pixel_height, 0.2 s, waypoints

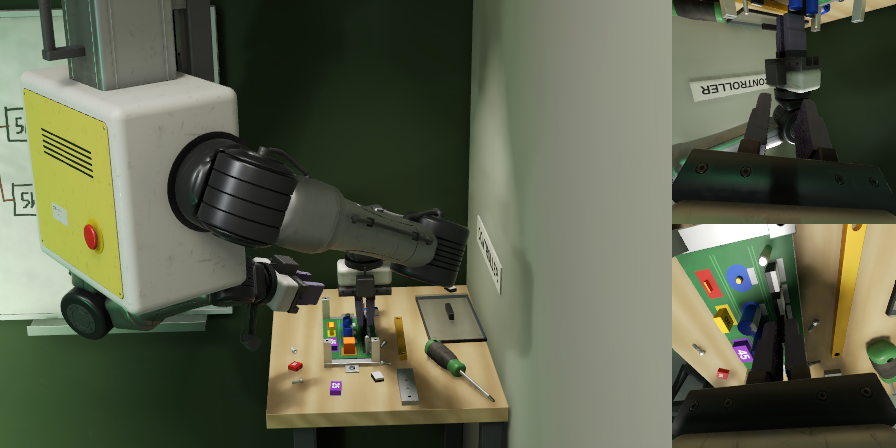R 36 833 1787, 0 100 0, 100 0 3, 7. L -63 729 1676, 68 37 64, -61 -21 77, 27. Base. Camera 884, -1 34 94, 100 2 0

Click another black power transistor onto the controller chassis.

R364316049500500500493 L307287156500500500501 B500500500
